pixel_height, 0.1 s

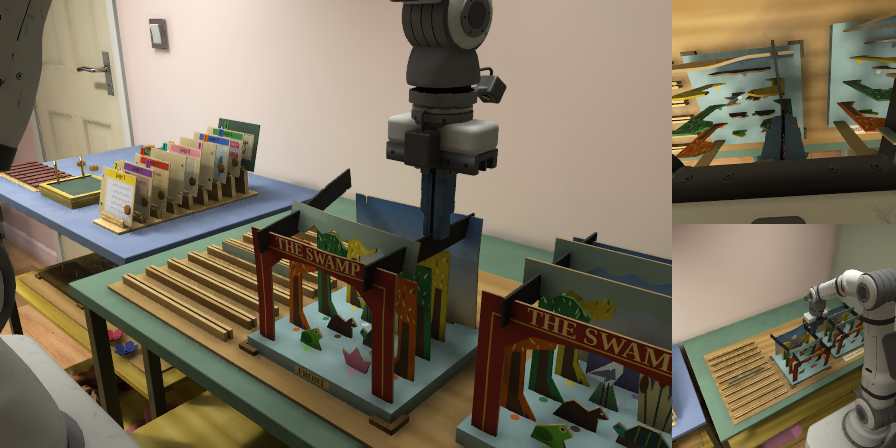R 110 225 608, 0 100 1, 73 0 -68, 2. Base. Camera 411, 0 34 94, 100 1 0

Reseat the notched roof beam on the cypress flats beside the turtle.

R435226186500500500498
